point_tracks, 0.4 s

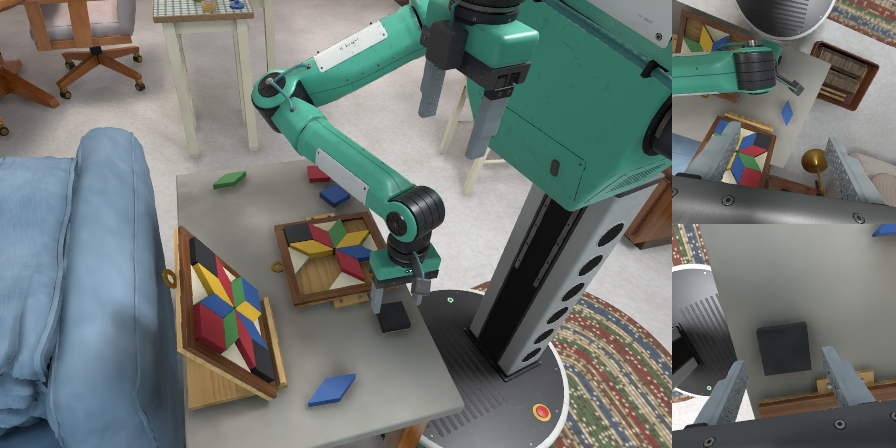R 111 142 820, -4 76 65, -96 14 -23, 69. L 129 -111 501, -6 72 70, 44 64 -63, 79. Camera 724, 5 -72 -69
0: (405.1, 253.7, 0.741)
1: (418.1, 295.9, 0.830)
2: (372.6, 304.8, 0.810)
10: (480.7, 12.7, 0.418)
11: (479.0, 148.3, 0.470)
12: (425.4, 103.3, 0.532)

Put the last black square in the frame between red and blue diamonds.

0: (405.7, 258.5, 0.743)
1: (417.3, 297.6, 0.836)
2: (372.2, 306.5, 0.815)
10: (480.6, 12.5, 0.418)
11: (479.0, 148.0, 0.470)
12: (425.3, 103.1, 0.533)
